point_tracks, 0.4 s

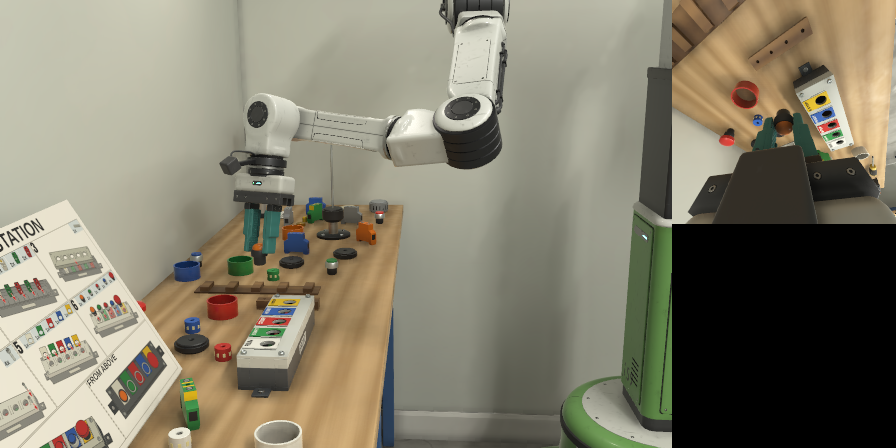R -132 38 1238, -8 100 2, 89 8 -45, 26. Base. Camera 459, -3 -97 -23
0: (264.6, 176.0, 1.236)
1: (247.8, 243.5, 1.248)
2: (270.3, 246.1, 1.228)
base: (0.000, 0.000, 0.000)

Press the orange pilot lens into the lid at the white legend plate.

0: (263.0, 190.0, 1.127)
1: (255.3, 265.6, 1.128)
2: (267.7, 265.9, 1.124)
